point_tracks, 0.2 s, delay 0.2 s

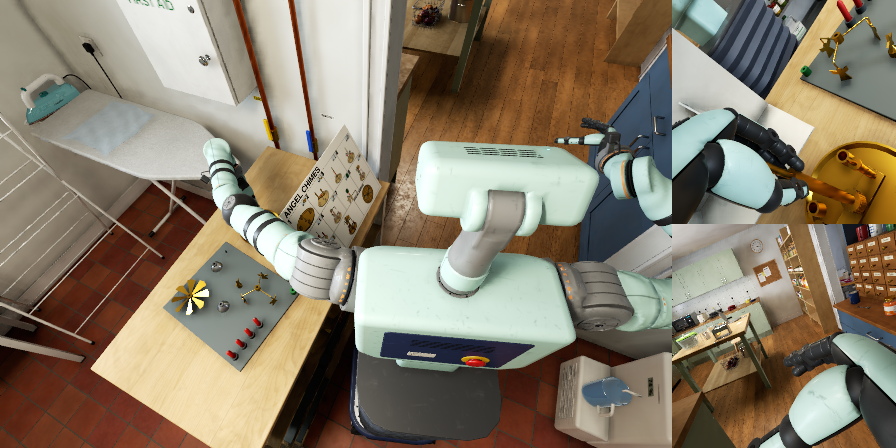R 569 -223 787, -49 -42 76, 82 -52 24, 81, tips 13 -10 103, 18 89 104, 3 90 105. L -285 -60 1106, 7 54 84, -73 -55 42, 5, tips 13 -30 105, 20 -48 106, 6 -47 105. Base. Camera 1871, -6 -55 -83
0: (631.0, 142.1, 0.696)
1: (558.4, 139.8, 0.775)
2: (585.4, 121.0, 0.799)
3: (0.013, -0.010, 0.103)
4: (0.018, 0.089, 0.104)
5: (0.003, 0.090, 0.105)
10: (239.1, 182.2, 1.005)
11: (248.2, 203.3, 1.111)
12: (252.7, 207.1, 1.100)
13: (0.013, -0.030, 0.105)
14: (0.020, -0.048, 0.106)
15: (0.006, -0.047, 0.105)
base: (0.000, 0.000, 0.000)

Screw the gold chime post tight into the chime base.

0: (631.1, 142.2, 0.696)
1: (558.5, 139.9, 0.775)
2: (585.5, 121.1, 0.799)
10: (239.5, 182.5, 1.004)
11: (247.5, 204.5, 1.107)
12: (253.2, 206.7, 1.101)
13: (0.013, -0.029, 0.105)
14: (0.020, -0.049, 0.106)
base: (0.000, 0.000, -0.001)
